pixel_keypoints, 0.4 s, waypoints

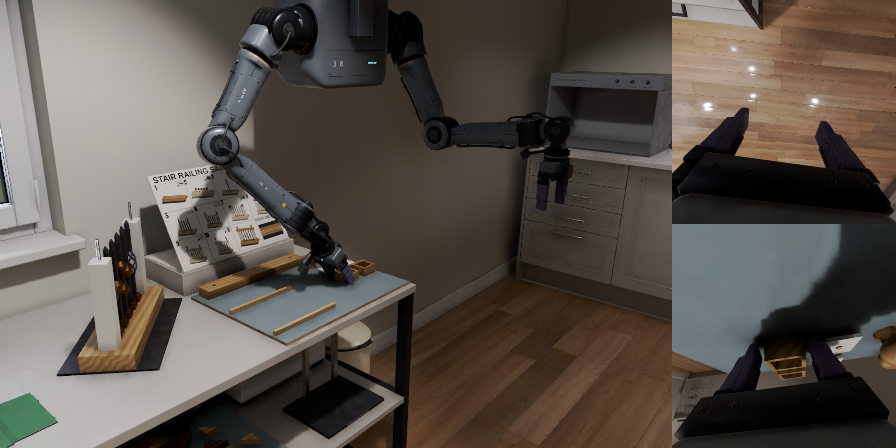R 14 158 1738, 37 67 64, -75 -20 64, 66. L 613 -61 1623, 0 95 30, 74 -20 64, 94. Camera 698, 0 -95 -30

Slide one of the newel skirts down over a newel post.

R489538500511580504496572496 L717405500
